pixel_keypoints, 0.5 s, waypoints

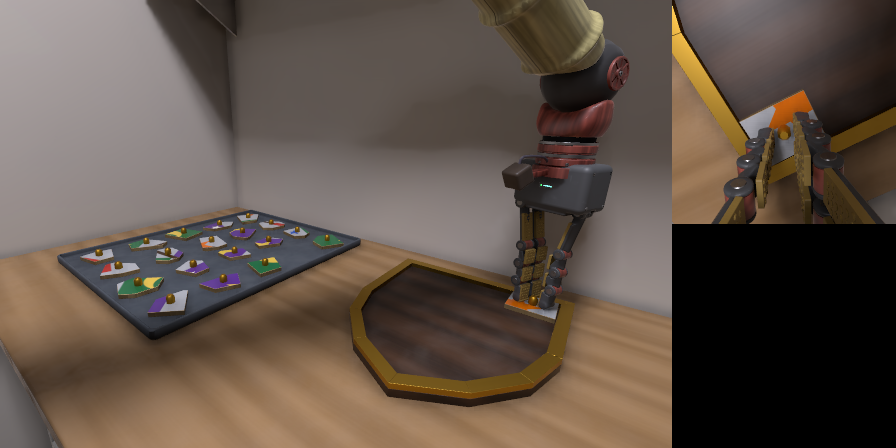R 284 93 486, -2 96 29, -44 -27 86, 17. Base. Camera 265, 1 -96 -29

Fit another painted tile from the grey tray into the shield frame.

R717466497716600491686581504 B500500500
